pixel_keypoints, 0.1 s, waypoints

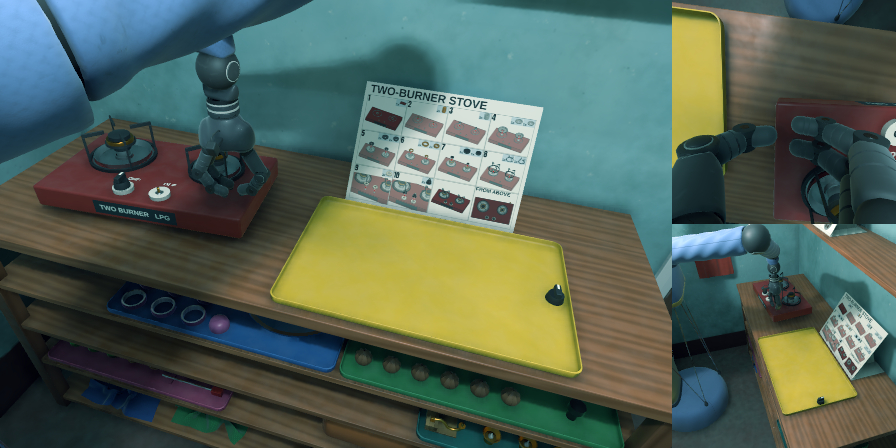R -215 -68 966, -2 80 60, -98 -15 16, 15, tips 0 -20 159, 15 18 160, -15 18 160. Base. Camera 677, 5 -79 -61

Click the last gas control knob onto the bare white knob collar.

R408382496423460496405456497t500500500i500500500m500500500
